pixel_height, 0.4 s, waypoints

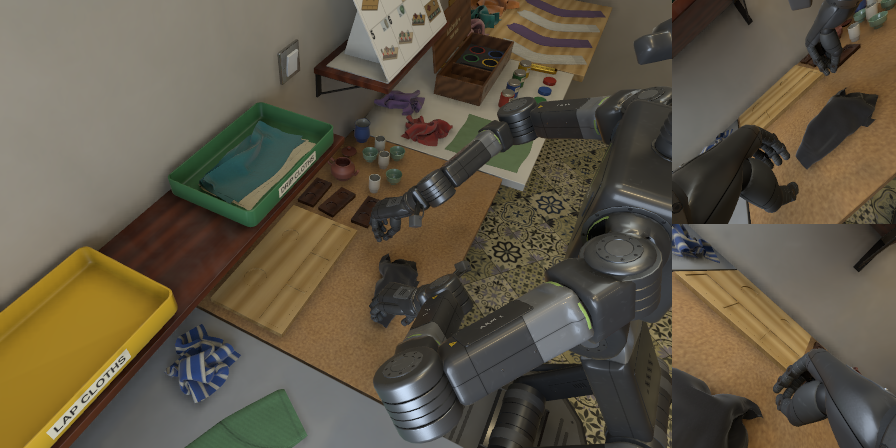R 122 969 891, -4 100 -1, -93 -3 37, 0, tips 13 41 122, 23 54 126, 3 53 125, -13 53 122, -27 54 109. L 134 956 636, -2 100 5, 78 5 -62, 33, tips 15 -23 124, 21 -71 125, 4 -71 125, -13 -71 122, -28 -73 110. Base. Camera 1047, 0 72 70, 100 0 0

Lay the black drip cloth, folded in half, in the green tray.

R391240082500493503517t501489502i499509500m501510500r500510500l500511500 L392310087502505501501t500500500i500500500m500500500r500499500l500499500 B500500500
